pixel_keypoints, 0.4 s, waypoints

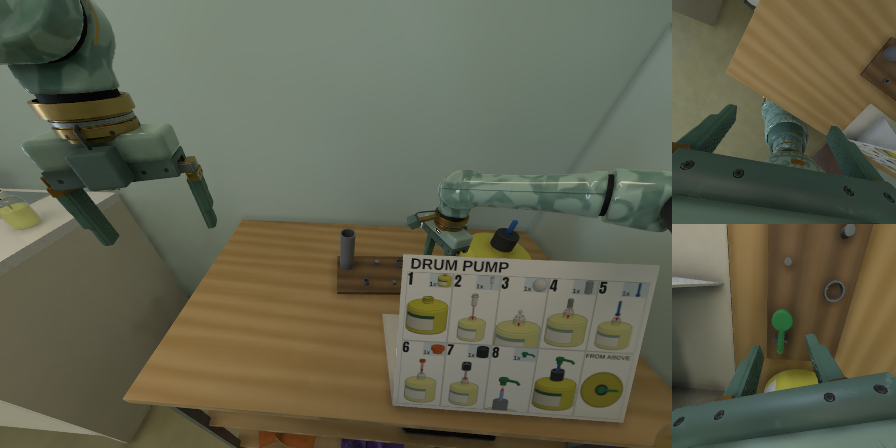R 262 95 590, 2 80 61, -28 -58 77, 52. L -234 2 299, 0 79 61, 96 -18 23, 110. Base. Camera 547, 0 -79 -61

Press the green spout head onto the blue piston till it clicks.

R601512523597578521583549520 L268361500 B500500500
